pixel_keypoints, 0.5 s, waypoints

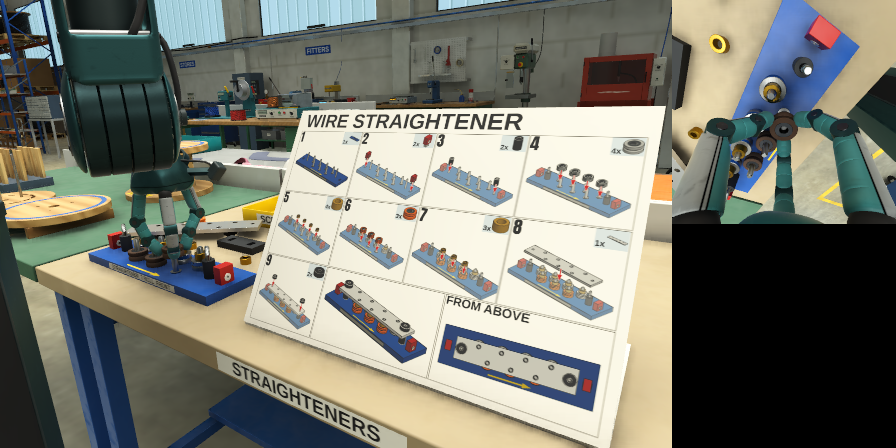R -264 35 749, 5 96 28, -61 25 -75, 29, tips 0 -23 152, 19 11 152, -20 12 153. Base. Camera 295, -5 -96 -28

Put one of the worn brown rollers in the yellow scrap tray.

R371375539388479528371486548t500512495i486492493m516491492 B500500500
